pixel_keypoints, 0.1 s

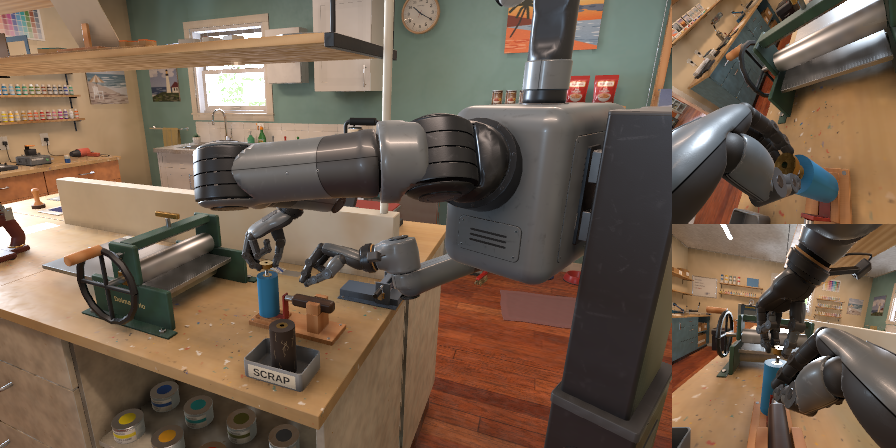R -64 127 953, -71 70 8, -60 -65 47, 0, tips 16 43 123, 24 52 125, 6 49 123, -13 40 64. L -165 91 991, 2 96 29, 98 -7 17, 22, tips 17 -26 124, 25 -65 125, 6 -65 124, -14 -43 57. Base. Camera 529, -1 -96 -29

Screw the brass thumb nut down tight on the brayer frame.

R508526500473586500469577500t501501499i500498499m500500501r500500498 L426487502436559501424560503t503472490i499516495m500512495r500500500 B500500500
